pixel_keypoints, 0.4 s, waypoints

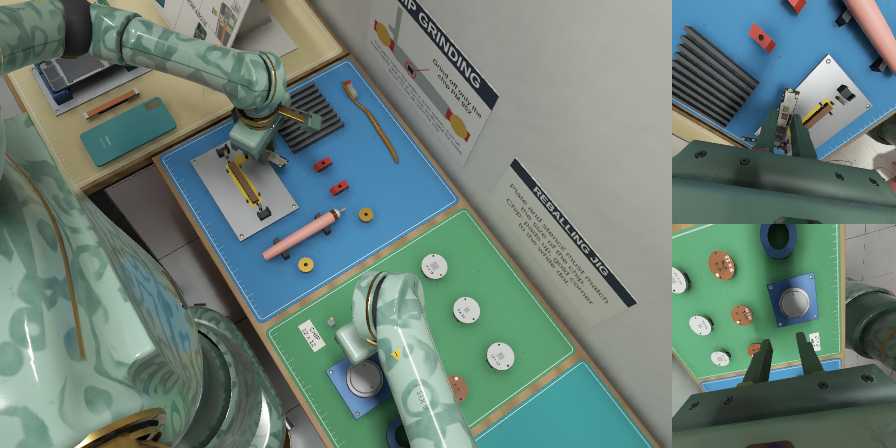R 55 170 874, -2 37 93, -84 50 -22, 34. L -122 -126 1045, -3 37 93, -48 81 -34, 19. Base. Camera 990, 3 -37 -93

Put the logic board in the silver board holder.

R544646500 L399371491399430495416416490 B500500500
